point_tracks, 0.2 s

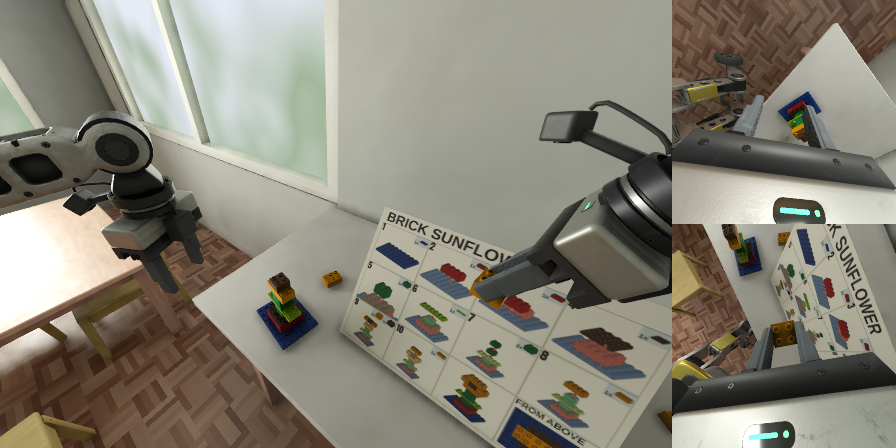R 176 61 262, -30 53 80, 77 -36 53, 30. L -252 77 397, 0 82 57, 16 -56 81, 55. Base. Camera 1257, 0 -83 -57
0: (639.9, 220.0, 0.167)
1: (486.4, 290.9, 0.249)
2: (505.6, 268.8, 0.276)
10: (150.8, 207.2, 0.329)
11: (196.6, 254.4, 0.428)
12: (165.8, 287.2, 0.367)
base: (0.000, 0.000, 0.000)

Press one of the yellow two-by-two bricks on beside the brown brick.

0: (542.8, 210.1, 0.190)
1: (433.6, 275.6, 0.275)
2: (451.8, 260.0, 0.296)
10: (150.8, 207.1, 0.329)
11: (196.6, 254.3, 0.428)
12: (165.8, 287.2, 0.367)
